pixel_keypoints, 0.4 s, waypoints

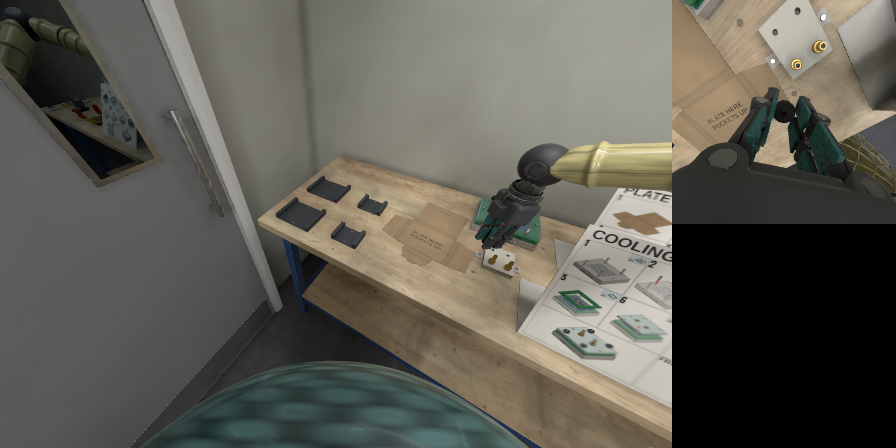R 435 41 633, -1 71 70, 7 70 -71, 24. Base. Camera 598, 0 -72 -70

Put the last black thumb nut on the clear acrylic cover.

R709453565679497542685504572 B500500500
